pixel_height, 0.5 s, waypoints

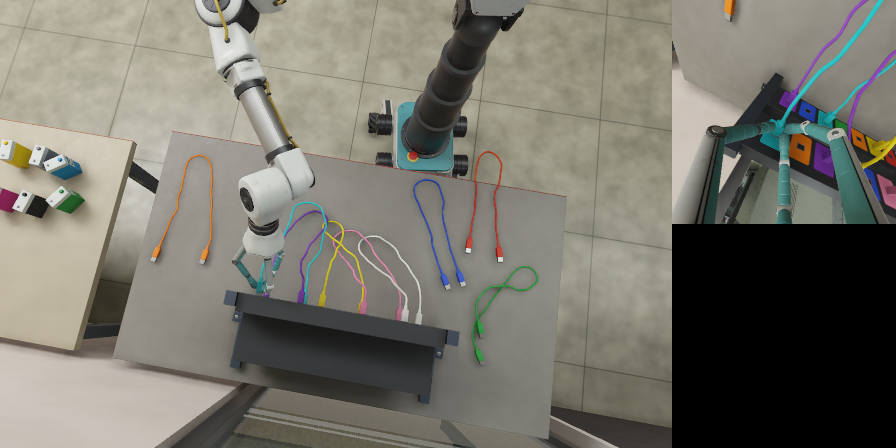R -170 1036 62, -11 83 -54, 98 0 -20, 7, tips 0 -20 199, 7 1 198, -2 2 196. Base. Camera 1218, 0 98 20, 100 0 0

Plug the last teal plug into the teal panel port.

R263287183499499500526t500487500i509505500m486508503 B500500500
